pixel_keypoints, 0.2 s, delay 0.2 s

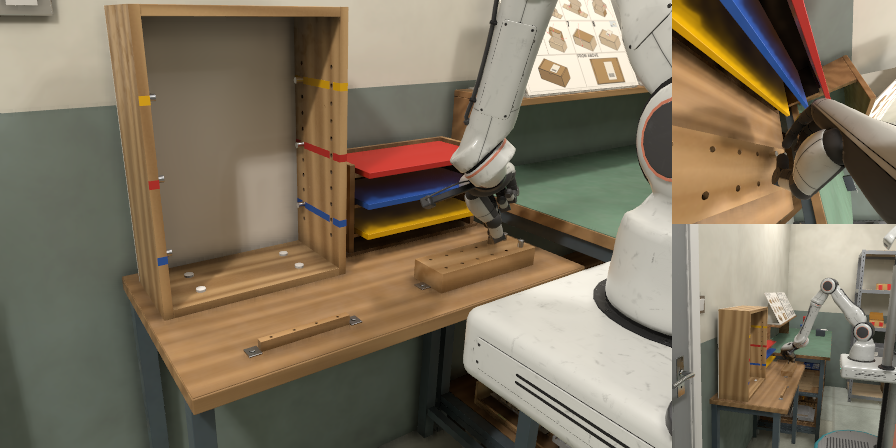R 326 16 1156, 43 75 50, -3 -54 84, 3, tips 24 49 155, 25 85 157, 9 62 106, -14 57 94, -30 56 84. Base. Camera 480, 0 -94 -35

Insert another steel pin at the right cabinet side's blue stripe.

R638444500657516500654507500t500500500i499500500m500500500r500500500l500500500
